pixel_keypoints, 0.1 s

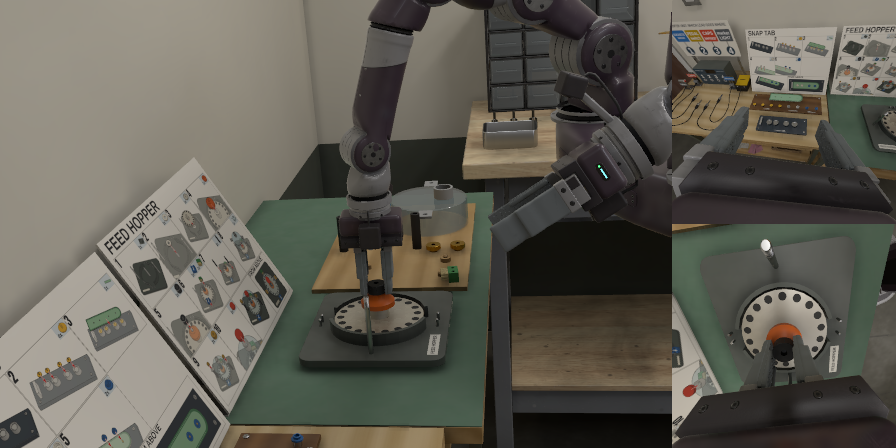R 64 97 1487, 9 94 34, 99 -5 -13, 27. L 175 3 961, -81 55 19, 14 -12 98, 94. Base. Camera 678, -10 -94 -33

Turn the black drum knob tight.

R532483500533587502544590498 L767406501666494500669514500 B500500500
